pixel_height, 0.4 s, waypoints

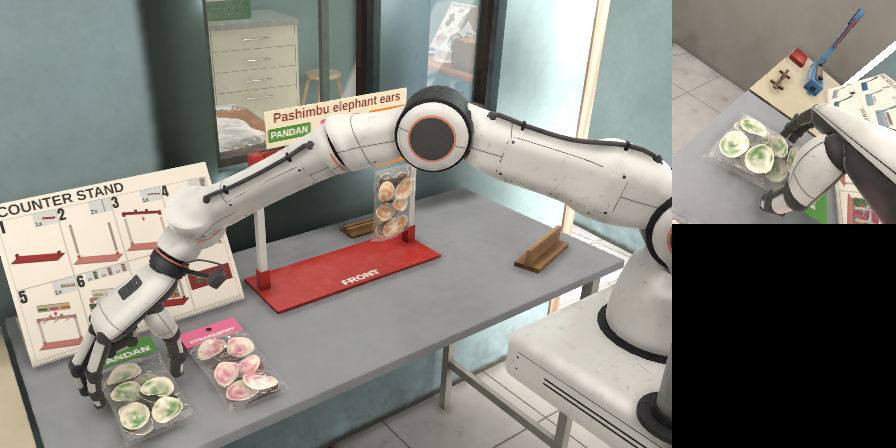R -336 683 838, -2 100 -2, -85 -2 -53, 108, tips 21 0 176, 34 129 178, 9 130 178, -14 57 86, -29 57 78. Base. Camera 722, 0 43 90, 100 1 0

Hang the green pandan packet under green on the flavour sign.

R148348089505496513485t500518501i499490501m500492500r499502495l499502495
